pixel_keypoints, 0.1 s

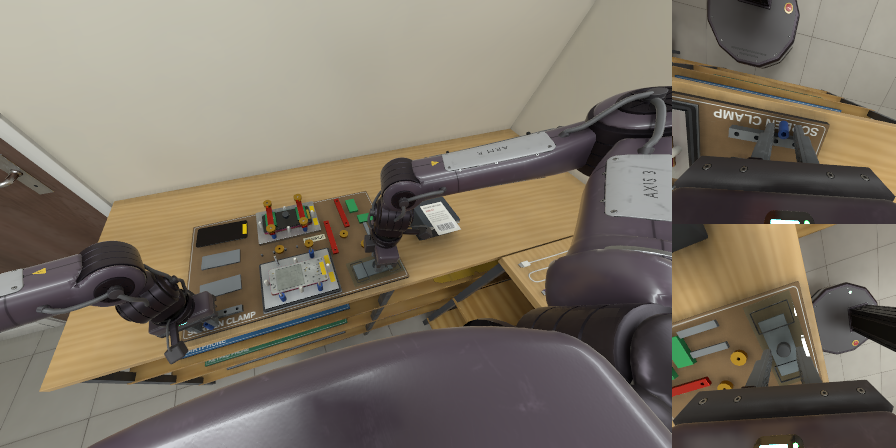R 114 102 622, 0 59 81, 7 81 -59, 34. L -316 245 546, 0 59 81, -92 32 -24, 27. Base. Camera 626, 0 -59 -81

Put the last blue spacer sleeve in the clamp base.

R547518500538540500542567500 L343628499366651505375645494 B500500500
